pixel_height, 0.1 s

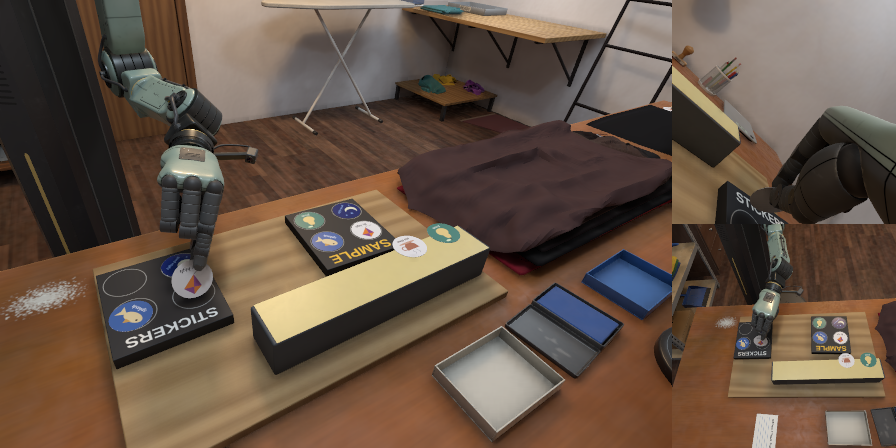R -168 359 418, -1 78 -63, 30 -60 -74, 0, tips 19 49 148, 22 63 150, 8 54 76, -14 52 67. Base. Camera 457, 3 58 82, 100 -6 0

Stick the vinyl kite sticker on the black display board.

R197256096500500500500t502505499i501494498m500500500r500500501 B500500500
